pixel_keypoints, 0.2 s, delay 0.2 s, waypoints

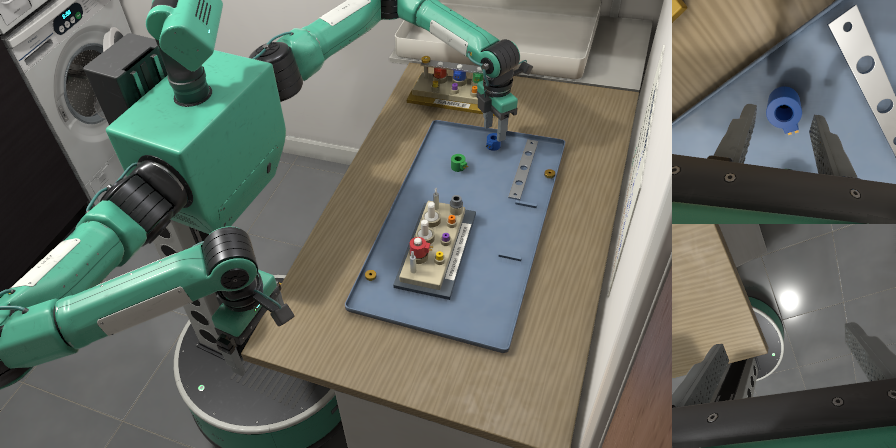R -129 192 1109, 11 68 72, -49 67 -56, 110. L 404 -240 1694, 12 69 72, 38 63 -67, 51. Base. Camera 1161, -12 -68 -72

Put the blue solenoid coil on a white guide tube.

R407605500443627500400716500 L659302502 B500500500
